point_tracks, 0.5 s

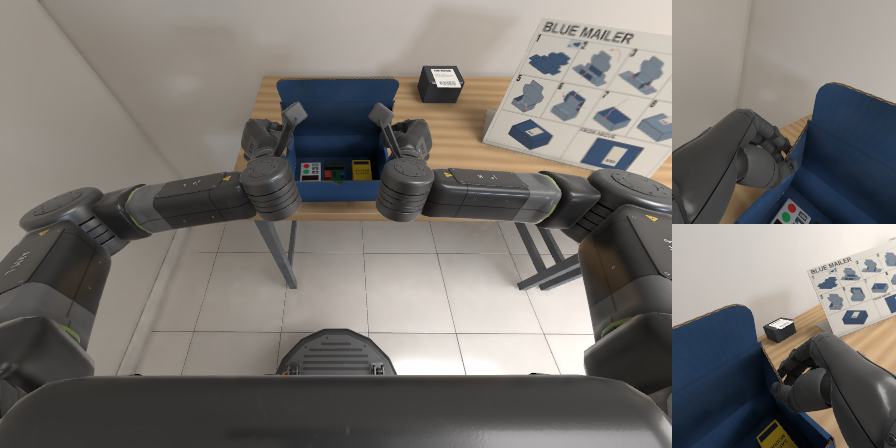R 112 -191 514, -33 -39 86, 84 -54 8, 0, tips 18 41 124, 20 60 126, 4 53 124, -12 52 120, -27 53 110. L -111 -192 513, 32 -39 87, 84 53 -7, 0, tips 18 -40 124, 21 -59 127, 4 -51 124, -12 -48 121, -27 -49 109. Base. Head 0 55. Camera 1355, 0 -53 -85
0: (424.3, 138.2, 0.410)
1: (383.8, 135.9, 0.513)
2: (391.6, 131.1, 0.515)
3: (0.018, 0.041, 0.124)
4: (0.020, 0.060, 0.126)
5: (0.004, 0.053, 0.124)
6: (-0.012, 0.052, 0.120)
7: (-0.027, 0.053, 0.110)
10: (247.5, 137.6, 0.409)
11: (287.0, 135.5, 0.512)
12: (279.3, 130.8, 0.514)
13: (0.018, -0.040, 0.124)
14: (0.021, -0.059, 0.127)
15: (0.004, -0.051, 0.124)
16: (-0.012, -0.048, 0.121)
17: (-0.027, -0.049, 0.109)
base: (0.000, 0.000, 0.000)
head: (-0.002, 0.959)

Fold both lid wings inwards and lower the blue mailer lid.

0: (419.7, 179.0, 0.449)
1: (383.4, 157.7, 0.538)
2: (390.9, 152.6, 0.537)
3: (0.012, 0.052, 0.120)
4: (0.020, 0.047, 0.122)
5: (0.004, 0.052, 0.123)
10: (252.3, 179.2, 0.449)
11: (288.1, 157.6, 0.538)
12: (280.6, 152.5, 0.537)
14: (0.021, -0.059, 0.126)
15: (0.004, -0.050, 0.125)
17: (-0.027, -0.050, 0.109)
